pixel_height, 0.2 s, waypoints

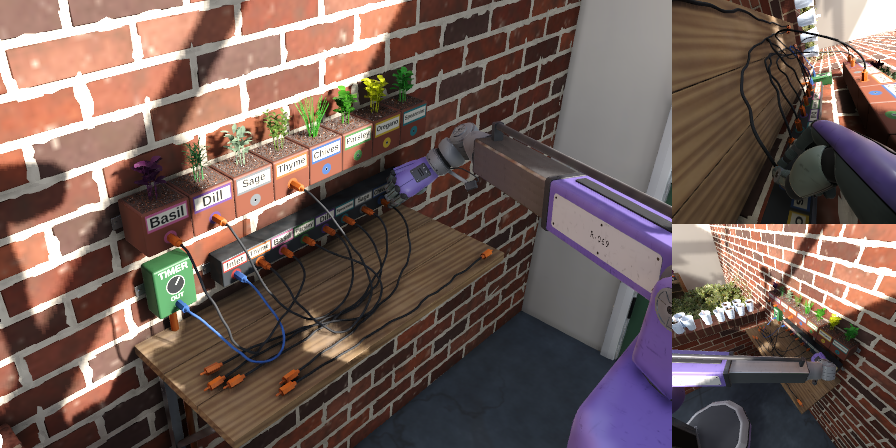R 145 786 1373, -40 79 47, -76 0 -65, 0, tips 18 46 121, 17 60 122, 6 36 83, -8 30 73, -18 31 65. Base. Camera 878, 0 53 85, 100 0 0

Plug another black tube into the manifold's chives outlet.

R393201090500500500501t498506498i500498499m500499499r500500500l501500500 B500500500
